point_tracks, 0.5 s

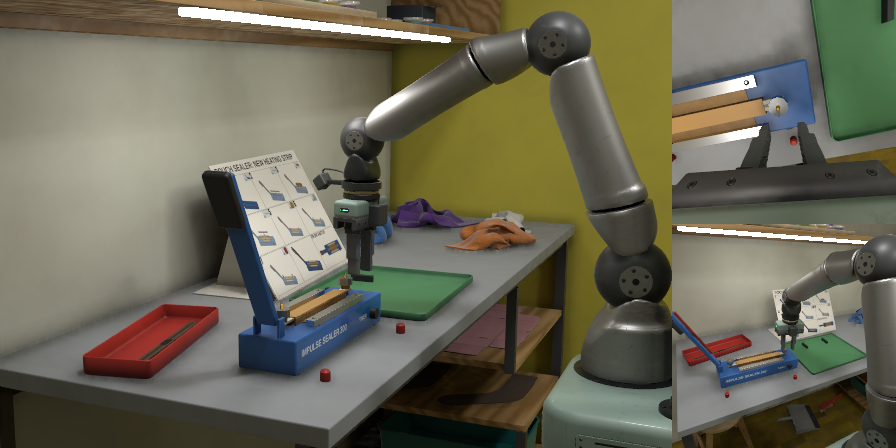R 43 74 1601, -1 99 17, 53 -13 84, 33. Camera 452, 1 -99 -17
0: (360.3, 197.6, 1.581)
1: (351.5, 267.6, 1.579)
2: (366.7, 262.4, 1.623)

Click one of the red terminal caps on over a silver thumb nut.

0: (372.5, 206.3, 1.575)
1: (369.4, 277.2, 1.569)
2: (373.8, 270.6, 1.621)
